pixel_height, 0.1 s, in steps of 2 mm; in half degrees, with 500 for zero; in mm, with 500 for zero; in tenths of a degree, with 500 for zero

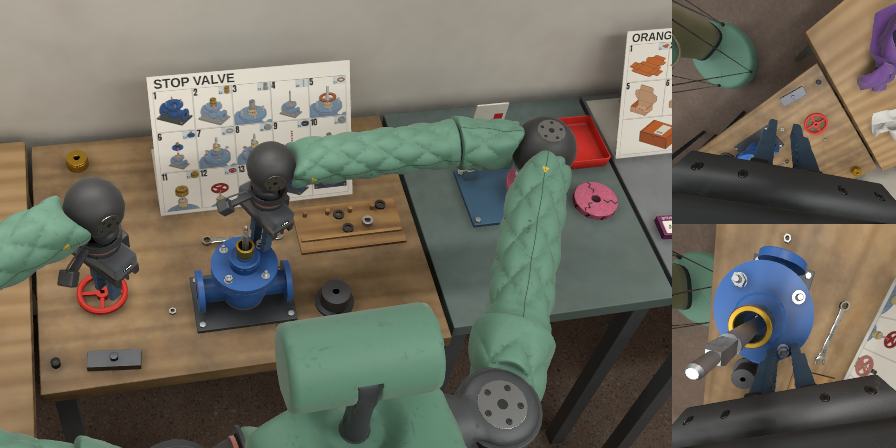R -1 1509 1119, -5 100 -4, -65 0 76, 20. L -245 1343 884, 0 100 0, -80 0 60, 20. Base. Camera 2437, 8 79 61, 100 -10 0

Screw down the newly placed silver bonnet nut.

R260239463500443500500 L107286547 B500500500
